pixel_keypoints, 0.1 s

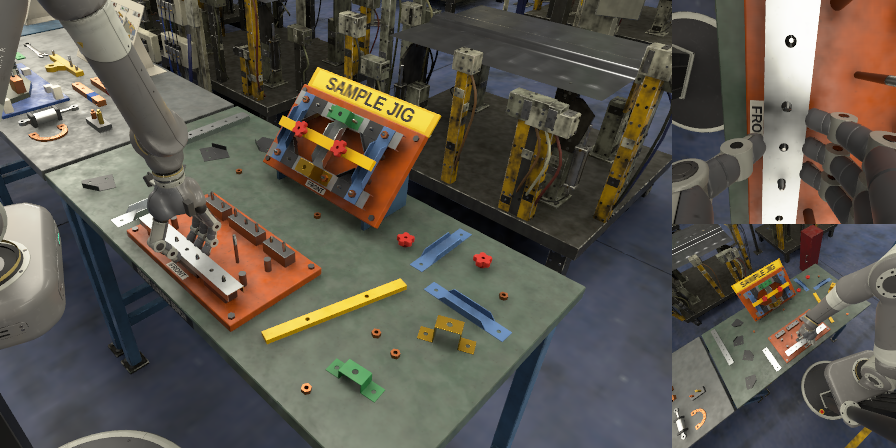R -327 51 1165, 1 79 62, 71 -44 55, 34, tips 0 -30 175, 30 28 178, 0 28 178, -30 27 178. Base. Camera 812, 1 -80 -60

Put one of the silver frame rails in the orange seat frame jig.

R341472504344543508359531501t500523491i500486496m500486496r500486496 B500500500
